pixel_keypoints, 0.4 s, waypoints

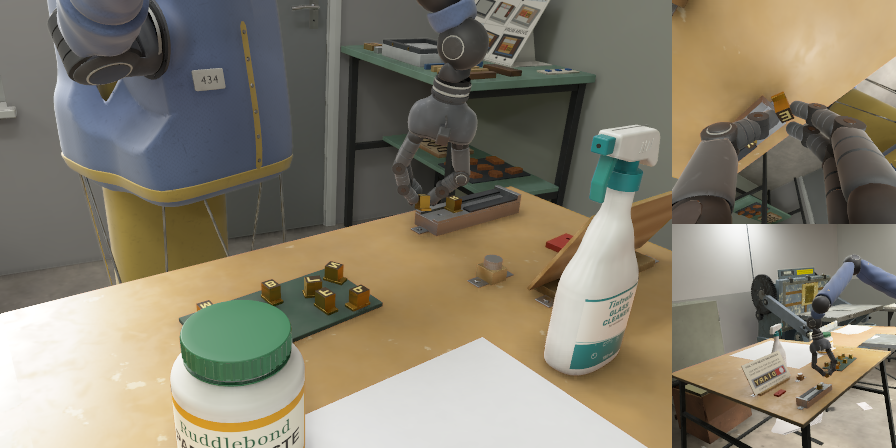R 156 -57 1045, -14 82 55, -97 -24 11, 10, tips 0 -17 176, 15 17 178, -15 14 177. Base. Camera 456, 2 -91 -41

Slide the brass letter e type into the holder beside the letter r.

R618369531601453539591453532t500504499i500494498m500499500 B500500500
